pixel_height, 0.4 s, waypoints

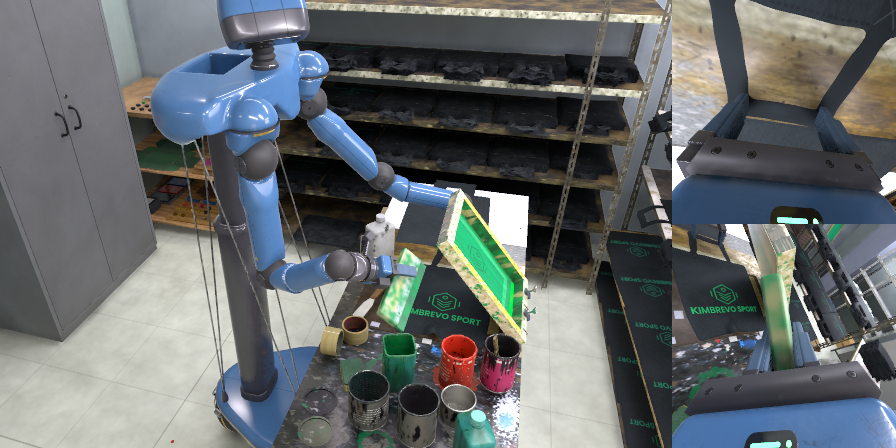R 174 916 1198, 82 43 38, 57 -71 -42, 26. L 438 1241 1761, 2 100 6, -96 0 29, 94. Base. Camera 1255, -1 53 85, 100 2 0

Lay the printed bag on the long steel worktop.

R407273340500500500474 L455251011500500500490 B500500500
